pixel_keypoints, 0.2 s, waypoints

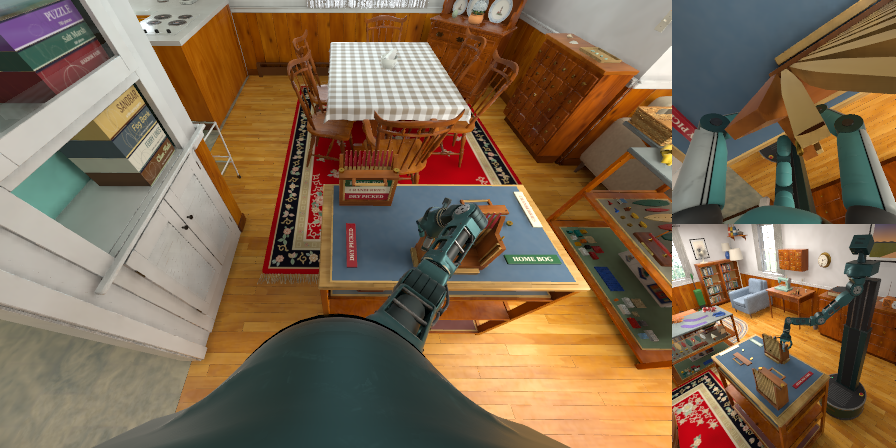R 326 58 835, 7 53 85, 48 73 -49, 39, tips 0 -28 153, 23 14 152, -24 14 152. Base. Camera 1726, 0 -59 -81

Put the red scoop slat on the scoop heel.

R600496500586515497595530503t500501500i502501500m501500500 B500500500
